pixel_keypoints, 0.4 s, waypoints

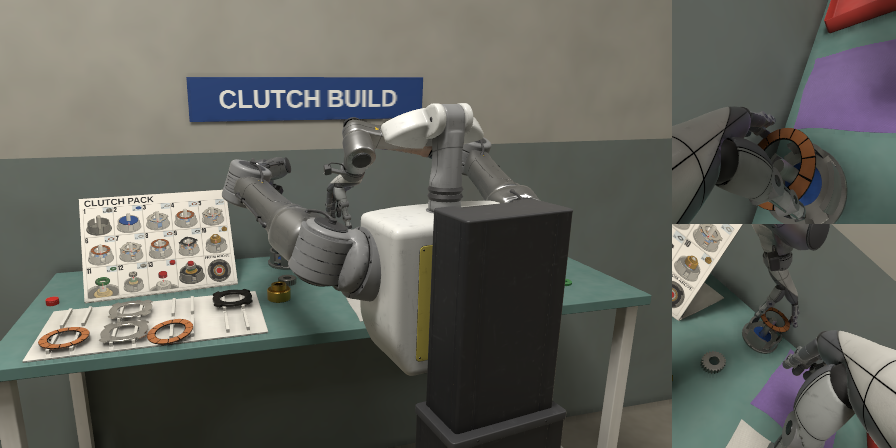R 5 -12 1464, 1 97 25, -37 -23 90, 104, tips 9 -10 133, 25 112 135, 7 113 135, -11 113 131. L -170 33 1704, -1 98 18, -57 14 -81, 104, tips 13 -20 138, 28 -143 118, 7 -136 129, -17 -149 113. Base. Camera 564, 0 -97 -25

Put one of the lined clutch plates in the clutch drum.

R501430499509500499493485499 L448478506436535511457526503t503483499i500497497m500515505 B500500500
